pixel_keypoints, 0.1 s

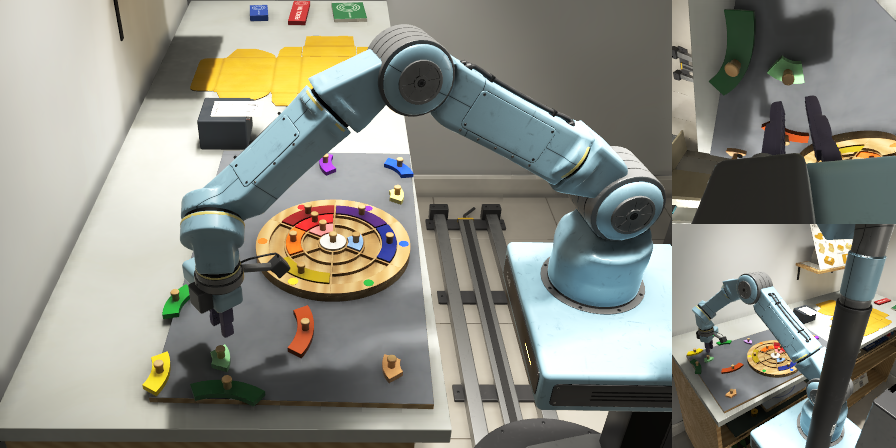R -166 153 1111, 0 81 58, -62 -46 64, 21. Base. Camera 859, 0 -81 -58

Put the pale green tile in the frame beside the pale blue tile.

R379572502393676502379654502 B500500500
